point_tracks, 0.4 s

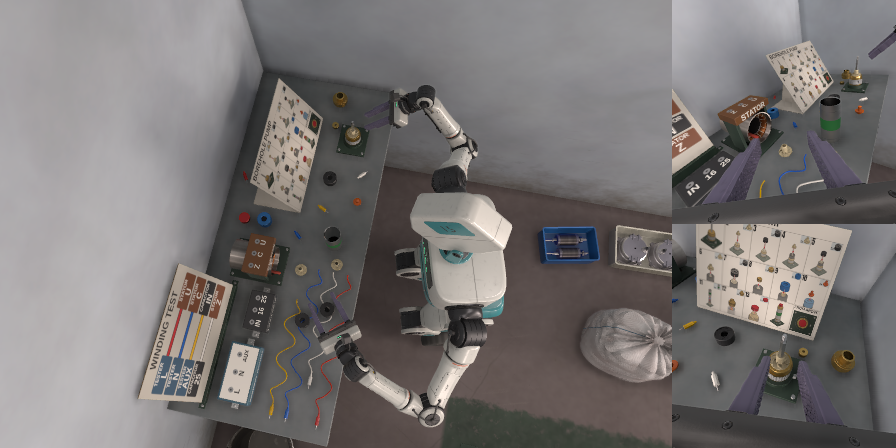R 121 -383 1928, -70 18 69, 3 -96 28, 41. L -46 259 1722, -41 -70 59, 90 -43 12, 70. Base. Camera 1912, -4 -28 -96
0: (392.8, 109.3, 1.845)
1: (367.6, 127.4, 1.919)
2: (367.8, 112.5, 1.936)
10: (336.1, 330.6, 1.652)
11: (333.3, 295.0, 1.728)
12: (309.0, 307.1, 1.717)
base: (0.000, 0.000, 0.000)

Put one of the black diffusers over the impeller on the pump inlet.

0: (392.7, 109.3, 1.845)
1: (367.5, 127.4, 1.920)
2: (367.7, 112.5, 1.937)
10: (326.2, 335.5, 1.708)
11: (317.6, 305.1, 1.798)
12: (297.7, 322.4, 1.784)
